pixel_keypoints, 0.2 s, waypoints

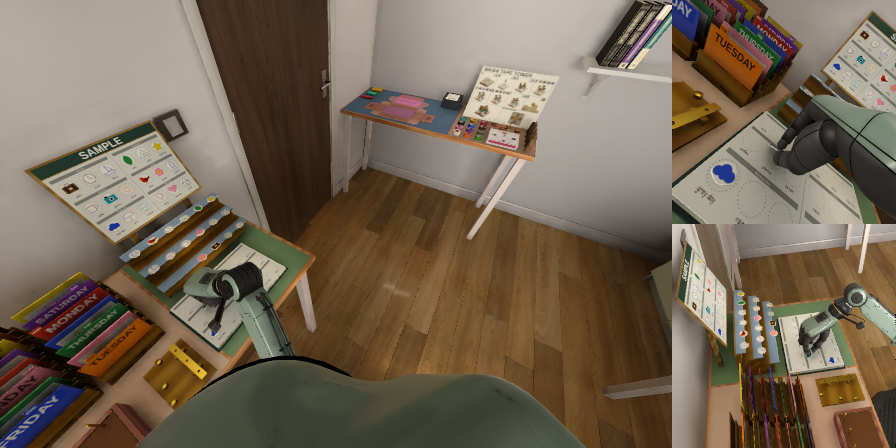R -383 231 706, -23 60 77, -91 -40 5, 0, tips 20 44 149, 22 69 150, 8 53 90, -14 48 80. Base. Camera 722, 0 -67 -75

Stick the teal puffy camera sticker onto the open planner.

R362587506379616503374613506t500500500i500500500m500500500r500500500 B500500500
